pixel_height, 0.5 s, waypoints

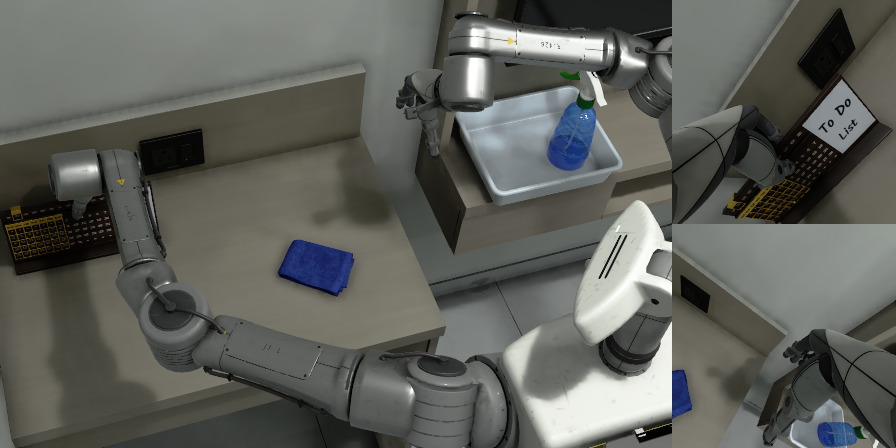R 203 1309 1182, 0 100 0, -31 0 95, 104, tips 9 -10 133, 25 112 135, 7 113 135, -11 113 131. L -396 1511 1139, -20 98 -9, 16 -6 -99, 2, tips 17 -39 133, 25 -58 136, 6 -57 135, -11 -56 131. Camera 1613, 4 80 60, 100 -5 0

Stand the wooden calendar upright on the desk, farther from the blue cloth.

R417125305500500500500 L076208101500500500504t500502499i501498500m500497499r500497500
